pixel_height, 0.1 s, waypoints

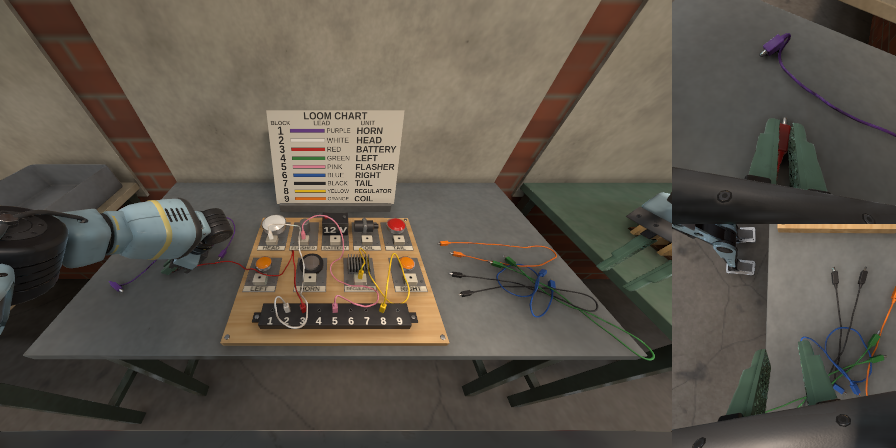R 462 312 202, -28 96 -8, -26 0 97, 28. L -467 525 360, -78 60 -18, -22 0 98, 11. Base. Head 0 45. Camera 544, 0 70 71, 100 0 0

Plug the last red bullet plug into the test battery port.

R621273233500500500500 L167262040501501500489 B500500500 E500497
